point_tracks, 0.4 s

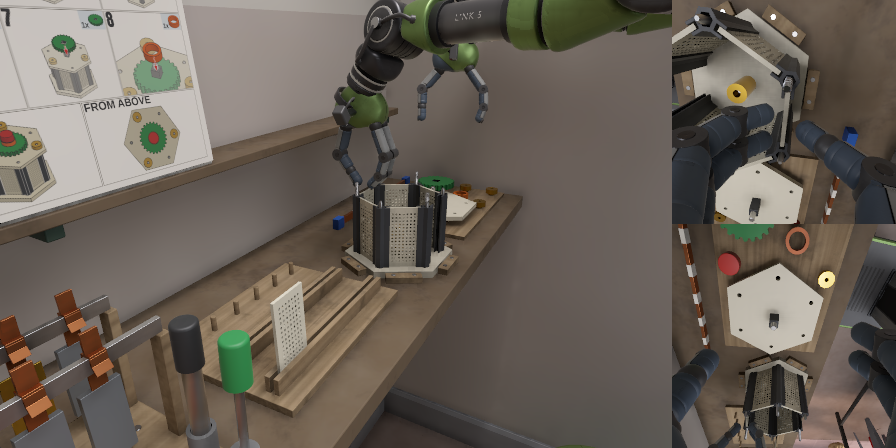R 236 -226 966, -4 98 17, 94 10 -32, 100, tips 0 -59 145, 12 58 147, -12 57 146. L 51 -78 791, 10 94 32, -85 -9 53, 16, tips 0 18 145, 12 -16 146, -12 -16 146. Base. Camera 351, -3 -93 -36
0: (454.8, 52.2, 0.945)
1: (420.6, 112.6, 0.985)
2: (480.0, 113.9, 0.946)
3: (0.000, -0.059, 0.145)
4: (0.012, 0.058, 0.147)
5: (-0.012, 0.057, 0.146)
10: (359.5, 103.9, 0.753)
11: (355.8, 176.3, 0.801)
12: (374.8, 177.2, 0.782)
13: (0.000, 0.018, 0.145)
14: (0.012, -0.016, 0.146)
15: (-0.012, -0.016, 0.146)
base: (0.000, 0.000, 0.000)

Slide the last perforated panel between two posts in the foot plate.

0: (454.9, 52.2, 0.945)
1: (420.6, 112.6, 0.985)
2: (480.1, 113.9, 0.946)
3: (0.000, -0.058, 0.145)
4: (0.012, 0.058, 0.146)
5: (-0.012, 0.058, 0.146)
10: (348.9, 76.4, 0.671)
11: (343.8, 158.5, 0.721)
12: (368.4, 155.4, 0.722)
